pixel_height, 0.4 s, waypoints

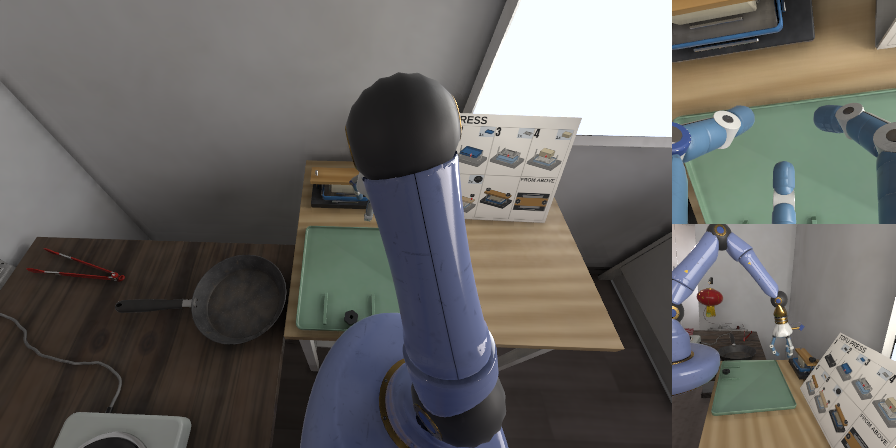R 89 643 504, -3 98 19, 75 15 -64, 50, tips 0 -33 147, 29 16 146, -28 16 147. Base. Camera 772, 0 83 56, 100 0 0

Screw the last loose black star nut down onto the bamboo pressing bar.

R358263097487466493499t500500500i500500500m500500500 B500500500
